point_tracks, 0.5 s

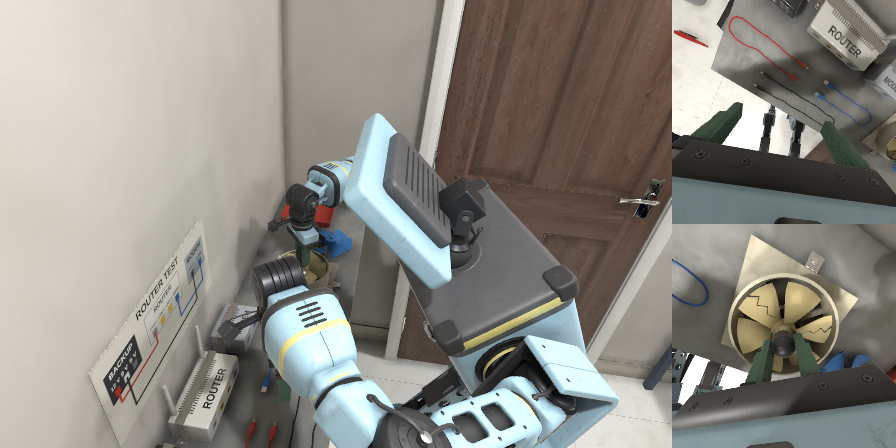R -100 101 1334, -4 81 58, -51 -52 69, 29. L -100 260 812, -5 82 57, -20 -57 80, 110. Base. Camera 946, 5 -82 -57
0: (301.4, 224.3, 1.265)
1: (305.3, 261.6, 1.318)
2: (297.8, 252.2, 1.351)
10: (278.2, 320.1, 0.743)
11: (276.5, 338.1, 0.864)
12: (283.9, 397.3, 0.760)
base: (0.000, 0.000, 0.000)

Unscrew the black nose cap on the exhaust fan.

0: (301.2, 224.2, 1.265)
1: (303.7, 263.5, 1.310)
2: (299.3, 250.5, 1.359)
